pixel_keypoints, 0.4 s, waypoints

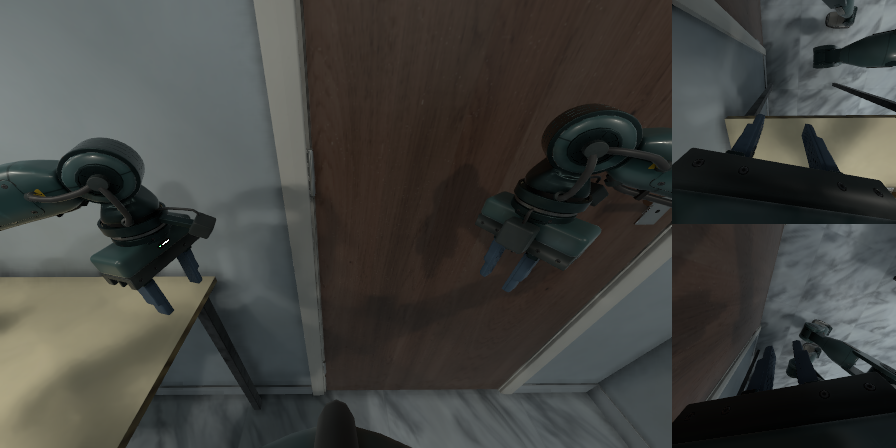R 258 81 355, 0 81 58, 52 50 -70, 25. L -259 111 372, 0 82 57, -23 55 -80, 53. Base. Head 0 35. Camera 432, 0 -82 -57

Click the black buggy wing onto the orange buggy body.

R701479500 L317518475331631484343575478 B500500500 E501500
